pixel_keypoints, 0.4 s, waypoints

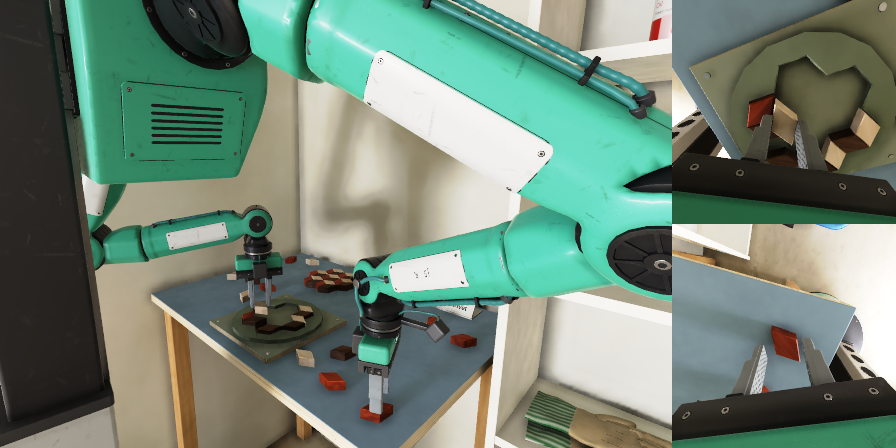R 74 287 617, 0 98 22, -33 21 -92, 42. L -191 196 929, 0 98 21, 96 -6 27, 28. Camera 452, 0 -98 -21

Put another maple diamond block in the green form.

R543658502 L421547501428614498420615506
